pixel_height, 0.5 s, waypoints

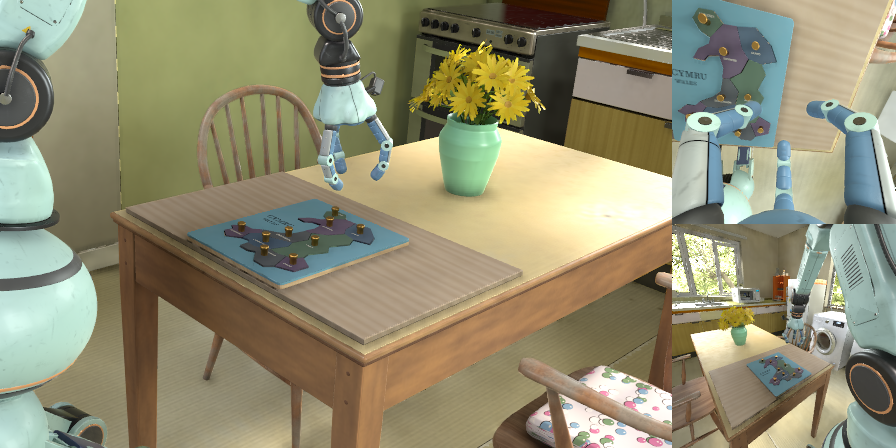R 51 429 1300, 17 98 6, 41 -2 -91, 59, tips 0 -38 146, 33 19 146, -32 18 146. Base. Camera 598, 2 37 93, 100 -6 0

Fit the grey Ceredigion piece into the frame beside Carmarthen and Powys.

R390157211512514471499t500500500i500500500m499501500 B500500500
